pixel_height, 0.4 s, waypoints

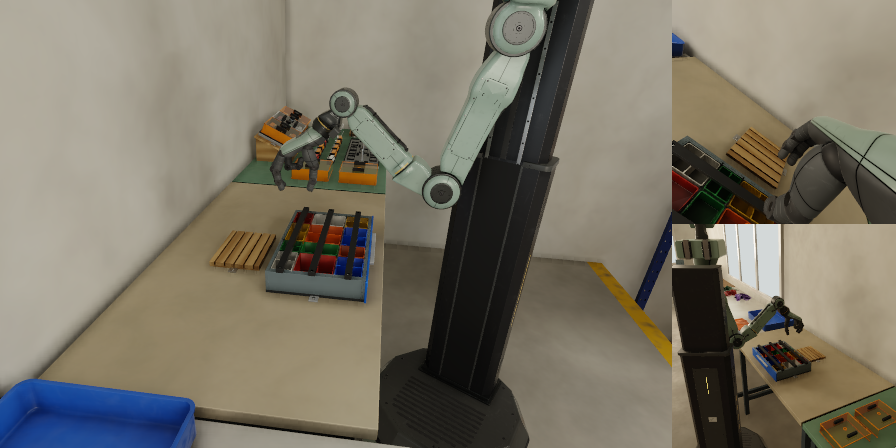R -95 428 1135, 0 100 0, -99 0 11, 60, tips 20 16 149, 31 95 150, 8 96 150, -13 49 79. Base. Camera 653, 2 43 90, 100 -4 0

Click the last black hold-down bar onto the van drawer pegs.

done
